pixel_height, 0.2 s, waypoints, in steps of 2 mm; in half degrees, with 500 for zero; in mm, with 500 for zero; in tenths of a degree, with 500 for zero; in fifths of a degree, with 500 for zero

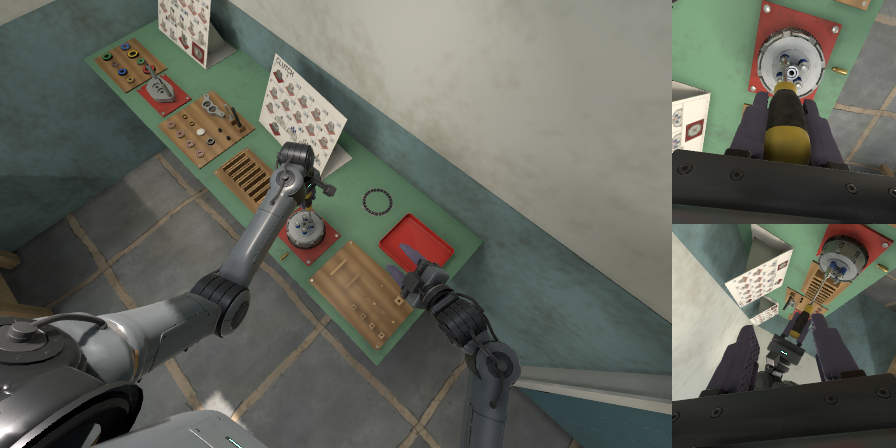R 153 705 208, -38 54 75, -44 61 -66, 52. L -88 804 421, 1 100 0, -65 1 -76, 31. Base. Head 31 67. Camera 1838, 0 92 39, 100 0 0

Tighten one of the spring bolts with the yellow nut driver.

R399258567500500500500 L306198517500556500469 B500500500 E499500
